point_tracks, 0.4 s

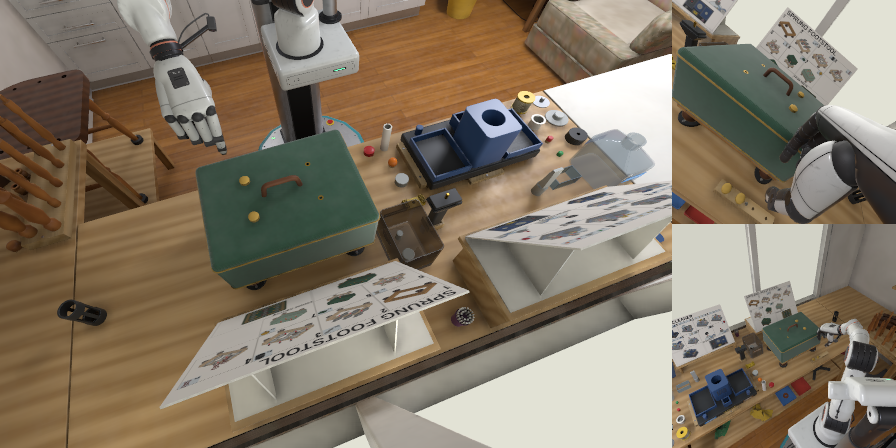R -297 -214 777, 7 54 84, 41 75 -51, 26, tips 22 33 176, 21 100 178, 9 62 105, -14 57 94, -30 56 84. Base. Camera 798, -2 -46 -89
0: (196.7, 97.0, 0.676)
1: (215.9, 133.2, 0.789)
2: (219.8, 144.3, 0.765)
3: (0.022, 0.033, 0.176)
4: (0.021, 0.100, 0.178)
5: (0.009, 0.062, 0.105)
6: (-0.014, 0.057, 0.094)
7: (-0.030, 0.056, 0.084)
base: (0.000, 0.000, 0.000)

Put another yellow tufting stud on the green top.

0: (212.8, 126.7, 0.766)
1: (228.5, 155.8, 0.879)
2: (231.4, 166.5, 0.854)
3: (0.021, 0.033, 0.177)
